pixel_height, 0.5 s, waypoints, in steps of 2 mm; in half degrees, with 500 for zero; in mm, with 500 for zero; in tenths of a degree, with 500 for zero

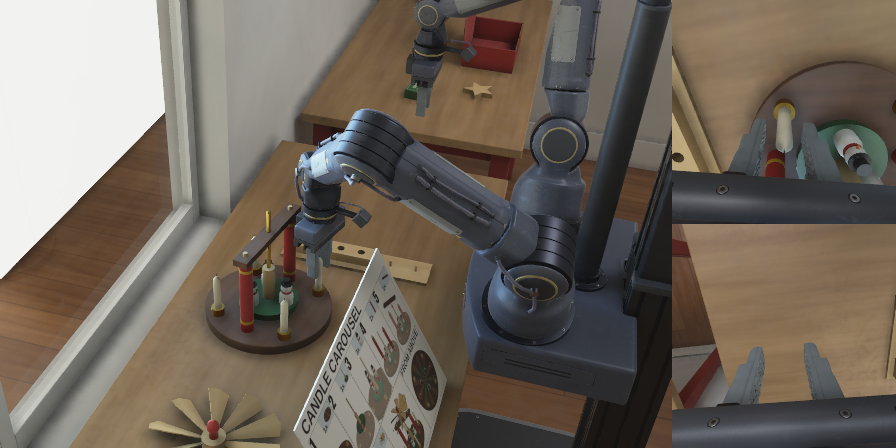R 231 861 1700, 0 100 0, -29 0 -96, 36. L 11 1024 1317, 1 100 0, -52 0 -85, 33. Base. Camera 1873, 2 57 82, 100 -4 0

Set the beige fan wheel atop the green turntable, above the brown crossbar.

R422105506500500500500 L318255437501500500509 B500500500
